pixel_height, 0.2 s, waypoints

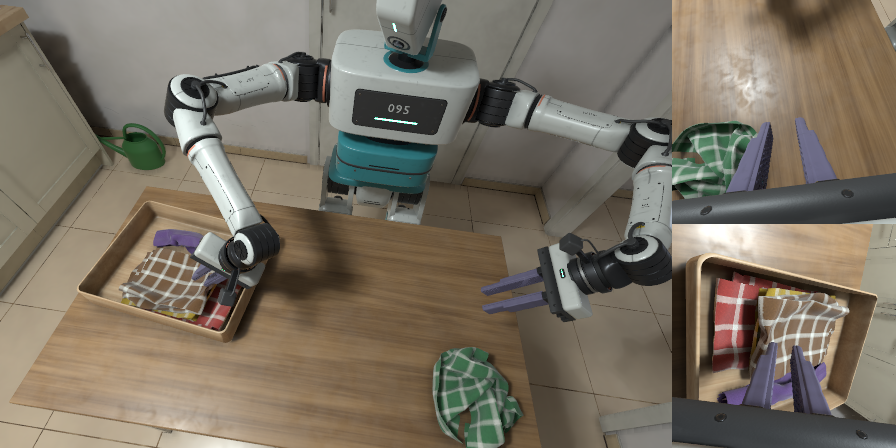R -255 699 356, -58 80 15, -77 -60 20, 18. L 357 639 293, -56 82 10, 17 0 98, 30. Base. Camera 800, 5 80 59, 100 -6 0

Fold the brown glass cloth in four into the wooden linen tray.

R187269115492500472500 L489299160500500499500 B500500500
